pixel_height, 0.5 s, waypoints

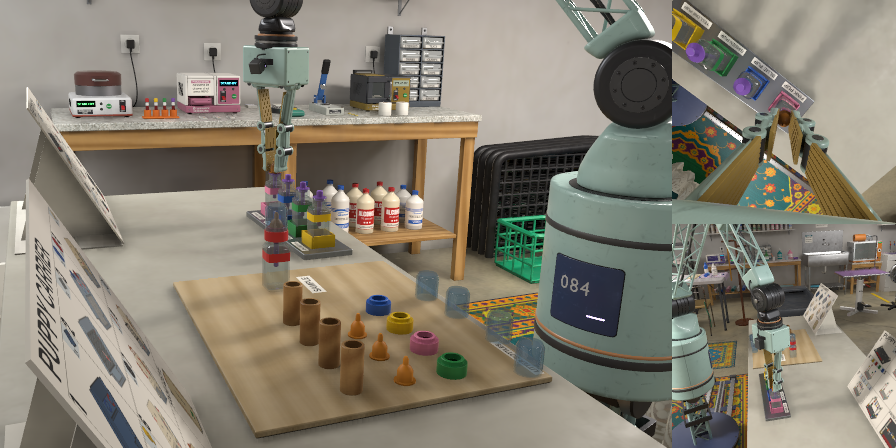R -124 284 1551, 0 100 0, -81 0 58, 17. Base. Camera 418, 1 26 96, 100 -3 0

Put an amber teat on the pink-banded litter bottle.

R274159134500500500514 B500500500
